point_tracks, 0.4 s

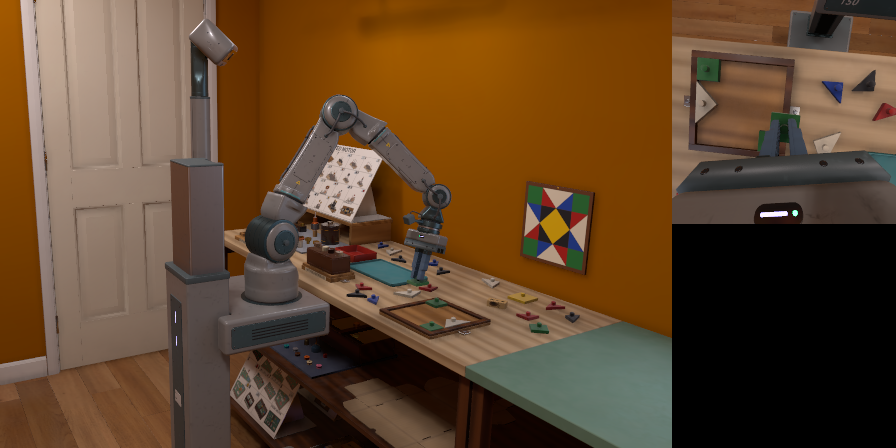R 227 142 1791, -24 97 1, -69 -17 71, 12. Base. Camera 604, 2 -98 -21
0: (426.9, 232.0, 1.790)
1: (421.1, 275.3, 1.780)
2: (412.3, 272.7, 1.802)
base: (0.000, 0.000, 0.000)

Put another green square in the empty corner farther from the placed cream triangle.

0: (411.1, 244.6, 1.731)
1: (403.1, 288.9, 1.723)
2: (397.4, 287.1, 1.737)
